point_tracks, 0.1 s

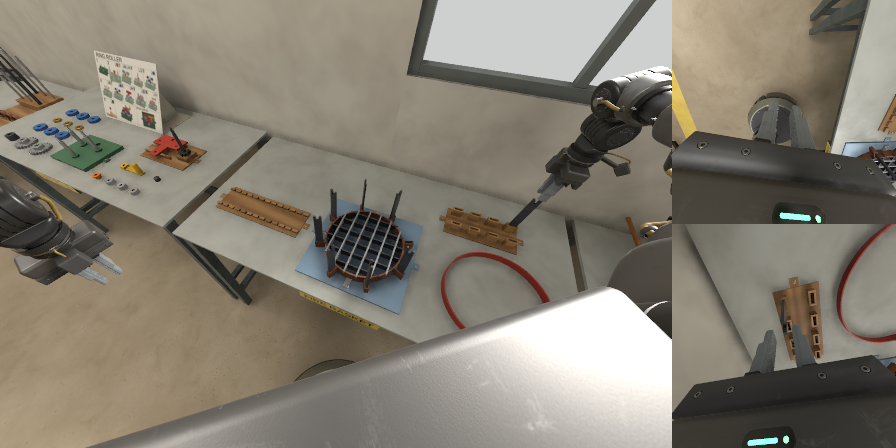R 615 -90 695, 0 60 80, -40 73 -55, 24. L -493 107 508, 0 60 80, 63 -62 47, 18. Base. Head -15 53. Camera 693, 0 -60 -80
0: (576.0, 159.4, 0.599)
1: (542.3, 187.8, 0.707)
2: (543.4, 197.5, 0.683)
10: (53.8, 243.1, 0.412)
11: (116.3, 266.5, 0.516)
12: (97.5, 279.1, 0.499)
base: (0.000, 0.000, 0.000)
head: (-0.262, 0.925)

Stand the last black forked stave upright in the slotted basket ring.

0: (569.5, 166.5, 0.617)
1: (537.3, 193.1, 0.725)
2: (538.2, 202.8, 0.701)
10: (53.8, 243.1, 0.412)
11: (116.2, 266.6, 0.517)
12: (97.4, 279.1, 0.499)
